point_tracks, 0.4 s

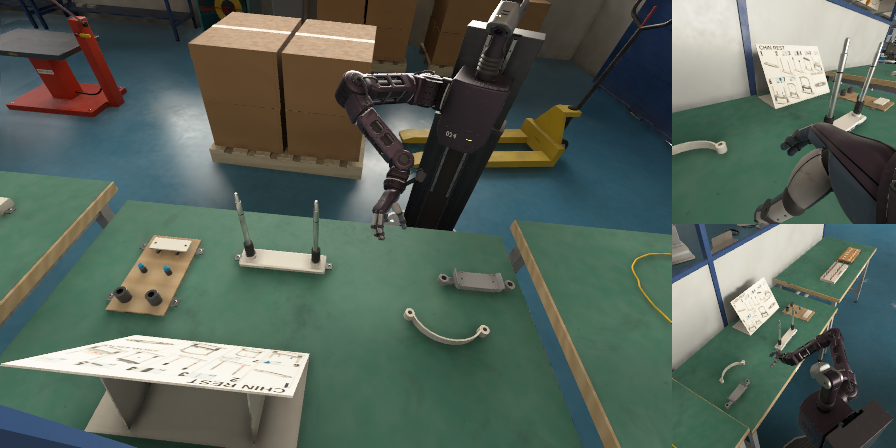R 161 20 858, 28 94 20, -86 34 -38, 69, tips 13 -2 105, 20 80 106, 6 81 106, -8 34 55, -18 32 50. Base. Camera 741, 6 -68 -73
0: (380.9, 189.7, 0.833)
1: (403.5, 224.6, 0.875)
2: (378.8, 235.5, 0.840)
3: (0.013, -0.002, 0.105)
4: (0.020, 0.080, 0.106)
5: (0.006, 0.081, 0.106)
6: (-0.008, 0.034, 0.055)
7: (-0.018, 0.032, 0.050)
base: (0.000, 0.000, 0.000)

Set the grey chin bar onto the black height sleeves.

0: (413.3, 209.9, 0.786)
1: (432.8, 237.0, 0.859)
2: (419.2, 256.5, 0.807)
6: (-0.008, 0.034, 0.054)
